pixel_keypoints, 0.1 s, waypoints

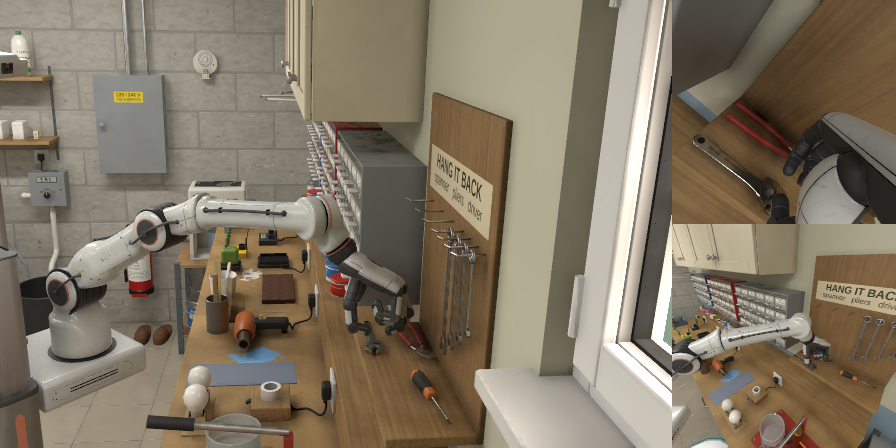R 89 238 1409, -1 99 13, 99 0 10, 14, tips 24 41 154, 25 92 157, 9 62 106, -14 57 94, -31 56 85. Camera 651, 2 -96 -28

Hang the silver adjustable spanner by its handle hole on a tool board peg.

R537573524526650536543650536t500499500i500500499m500500500r500500499l501499500
